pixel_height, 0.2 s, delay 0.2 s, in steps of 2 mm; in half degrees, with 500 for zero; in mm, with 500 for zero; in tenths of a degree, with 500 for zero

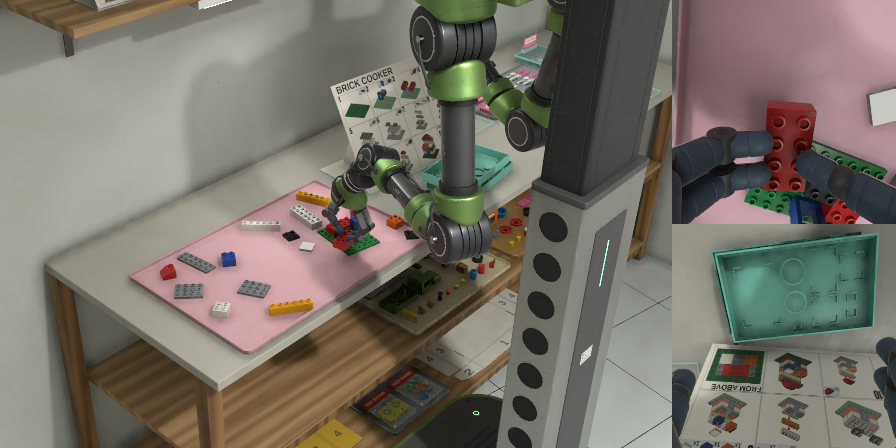R 352 1037 2296, 0 100 0, -61 0 -79, 126, tips 0 -75 146, 12 74 147, -12 74 147. L 41 1196 1862, -3 100 0, -82 -2 57, 15, tips 0 16 129, 12 -15 131, -12 -15 130. Base. Camera 2034, 1 53 85, 100 -1 0

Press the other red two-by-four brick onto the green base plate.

R463098499500500500500i500500500m500500500 L358231412502536500485t500493496i500506497m500506498 B500500500
